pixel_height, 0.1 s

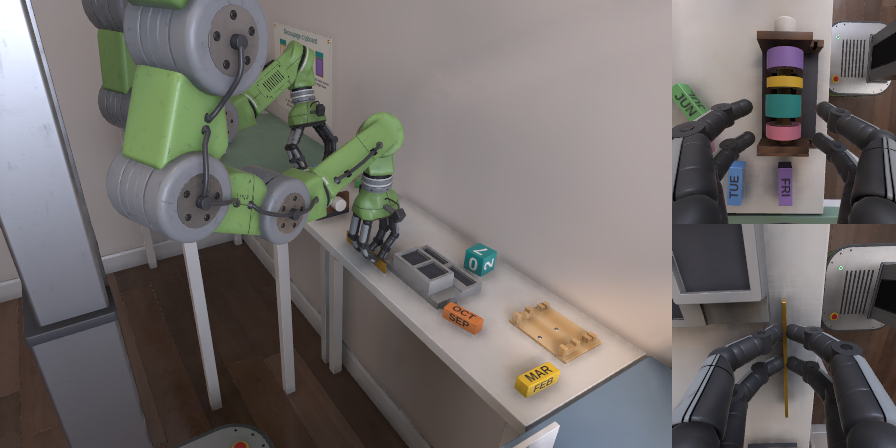R 81 559 872, 0 100 0, -87 0 -50, 0, tips 18 -7 147, 18 9 147, -18 9 146, -18 -7 146. L -52 482 1178, 17 94 -30, -87 0 -50, 60, tips 18 38 146, 18 -38 147, -18 -38 147, -18 38 147. Base. Camera 586, 0 49 87, 100 -1 0

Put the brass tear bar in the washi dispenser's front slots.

R372249030t500513493i500482491m500482491r500515492 L314160104500500500501t500500500i500500500m500500500r500499499 B500500500
